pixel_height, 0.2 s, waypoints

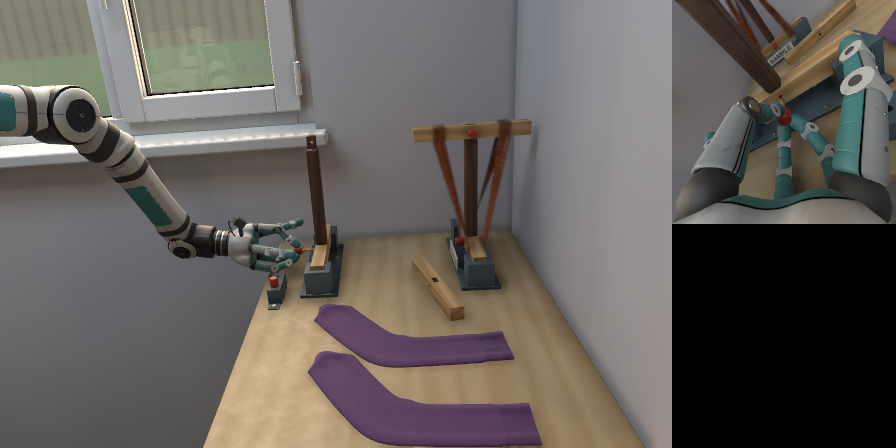R -138 507 1195, 99 16 -5, -16 99 0, 12, tips 0 -12 145, 90 -29 145, 8 12 145, -8 12 145, -97 -32 142. Base. Camera 563, -3 35 93, 100 8 0

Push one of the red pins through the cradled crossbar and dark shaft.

R296249056500500500497t500526481i500500500m484479483r516479482l498499498 B500500500
